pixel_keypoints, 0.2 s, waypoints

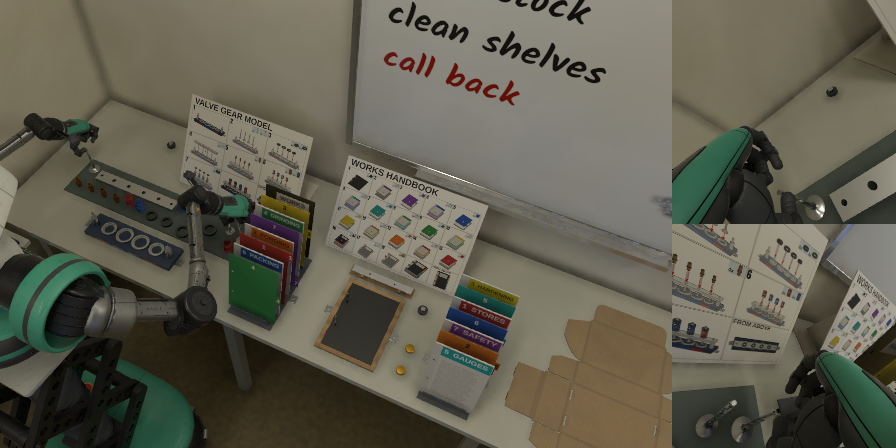R -283 -12 1820, 5 56 83, 89 -40 22, 15, tips 17 25 106, 17 68 107, 6 43 74, -10 40 66, -21 39 59. L -789 -245 1970, 1 55 83, -43 75 -49, 16, tips 17 -25 106, 17 -69 108, 6 -43 74, -10 -40 66, -21 -39 59. Base. Camera 1576, 3 -60 -80

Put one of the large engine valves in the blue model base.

R396456500397497500411488501t500500500i500499500m500500500r500500500l500500500 L239344506249388507255379505t500500500i500500500m500500501r500500500l500500500 B500500500
